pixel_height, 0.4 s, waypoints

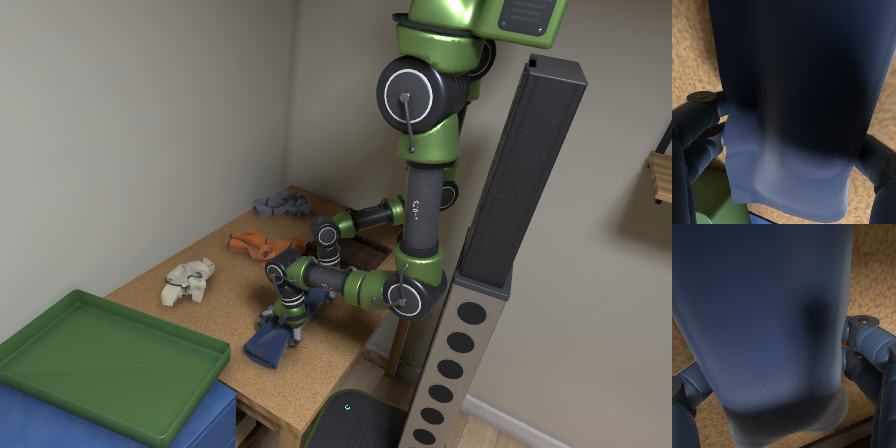R 43 907 1049, -30 94 18, -82 -35 46, 47, tips 0 -32 145, 12 32 146, -12 33 146. L -48 906 871, -30 94 17, 82 35 -46, 49, tips 0 33 144, 12 -33 146, -12 -33 146. Base. Camera 939, 7 52 85, 99 -13 0

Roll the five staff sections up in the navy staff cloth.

R312293034504500508497t500500500i500499500m500497500 L276333034504500508495t500499500i500504500m500504500 B500500500
